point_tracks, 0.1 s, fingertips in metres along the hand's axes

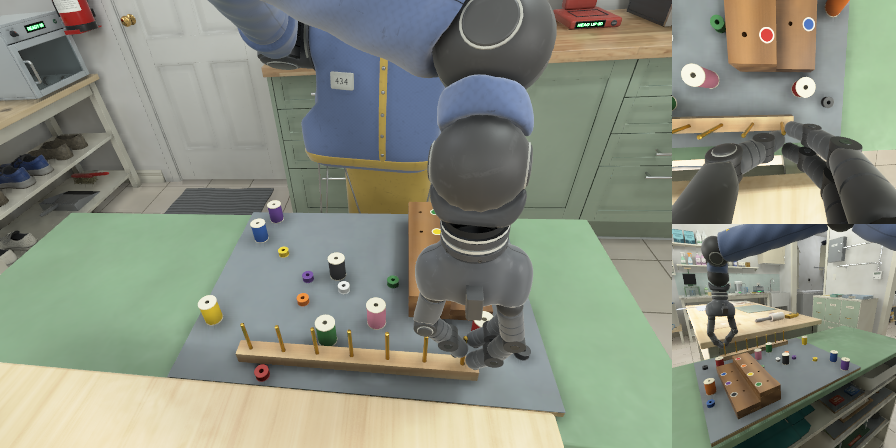R 162 149 475, 18 75 64, 96 -1 -27, 0, tips 0 -10 177, 15 10 178, -15 8 178. Camera 509, -9 -79 -61
0: (469.9, 280.2, 0.398)
1: (457.6, 343.2, 0.477)
2: (474.6, 344.4, 0.472)
3 thumb: (0.000, -0.010, 0.177)
4 index: (0.015, 0.010, 0.178)
5 middle: (-0.015, 0.008, 0.178)

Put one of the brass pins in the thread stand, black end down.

0: (469.9, 280.2, 0.398)
1: (455.6, 343.0, 0.478)
2: (476.6, 344.5, 0.471)
3 thumb: (0.000, -0.015, 0.177)
4 index: (0.015, 0.015, 0.178)
5 middle: (-0.015, 0.013, 0.178)
